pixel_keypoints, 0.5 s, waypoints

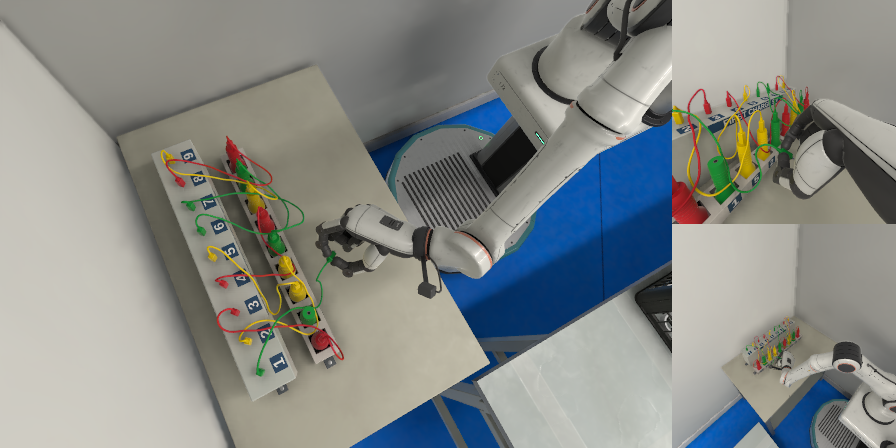R -16 73 803, -63 48 62, -64 -76 -6, 0, tips 24 53 154, 27 80 156, 9 64 89, -14 60 80, -31 59 73. Base. Camera 891, 7 -31 -95

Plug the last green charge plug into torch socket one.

R541553471491604411486591415t504521488i503480488m500500500r500500500l501500500 B500500500
